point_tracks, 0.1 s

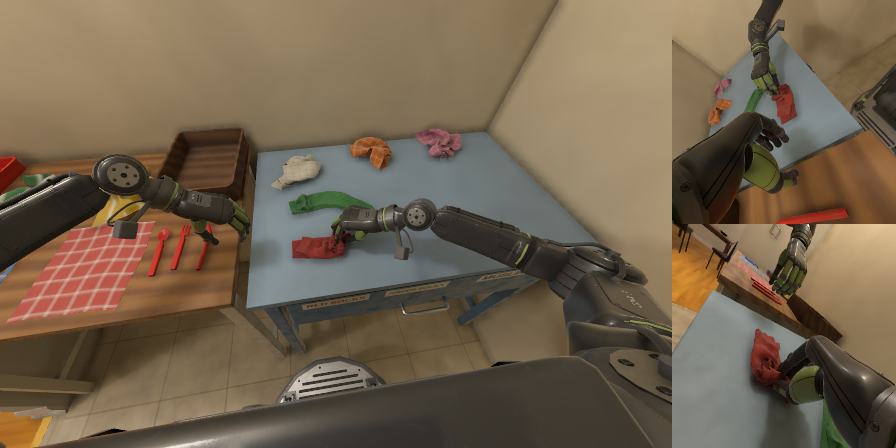R 15 43 639, -38 50 78, -89 -42 -16, 4, tips 15 36 125, 21 55 127, 3 55 127, -13 48 122, -28 49 109. L -253 34 545, 0 62 78, -97 18 -15, 44, tips 15 -17 124, 21 -76 126, 4 -76 125, -13 -77 122, -28 -79 109. Base. Head -8 52. Camera 1374, 0 -61 -79
0: (360.4, 215.8, 0.546)
1: (344.1, 240.4, 0.641)
2: (336.5, 236.9, 0.637)
3: (0.015, 0.036, 0.125)
4: (0.021, 0.055, 0.127)
5: (0.003, 0.055, 0.127)
6: (-0.013, 0.048, 0.122)
7: (-0.028, 0.049, 0.109)
10: (204.9, 202.1, 0.451)
11: (212.8, 240.0, 0.540)
12: (241.2, 235.0, 0.549)
13: (0.015, -0.017, 0.124)
14: (0.021, -0.076, 0.126)
15: (0.004, -0.076, 0.125)
16: (-0.013, -0.077, 0.122)
17: (-0.028, -0.079, 0.109)
base: (0.000, 0.000, 0.000)
head: (-0.141, 0.909)

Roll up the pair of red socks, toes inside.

0: (359.7, 216.5, 0.549)
1: (343.1, 240.7, 0.644)
2: (336.7, 237.8, 0.641)
3: (0.022, 0.082, 0.098)
4: (0.018, 0.027, 0.112)
5: (0.005, 0.039, 0.118)
6: (-0.013, 0.047, 0.122)
10: (204.9, 202.0, 0.451)
11: (212.7, 240.0, 0.540)
12: (241.2, 234.9, 0.550)
